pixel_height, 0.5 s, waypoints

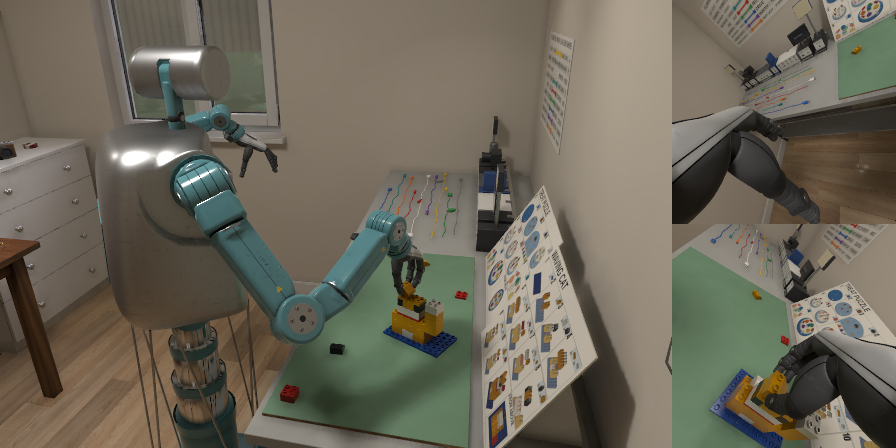R 151 631 1102, -2 100 2, 69 0 72, 26, tips 15 25 124, 24 66 126, 6 66 125. L -282 505 1691, 0 100 0, -90 0 -43, 96, tips 15 12 123, 21 -106 124, 4 -106 125. Base. Camera 781, -1 39 92, 100 3 0

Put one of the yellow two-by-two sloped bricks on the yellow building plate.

R405287142500500500485t502526492i498486496m500489496 B500500500
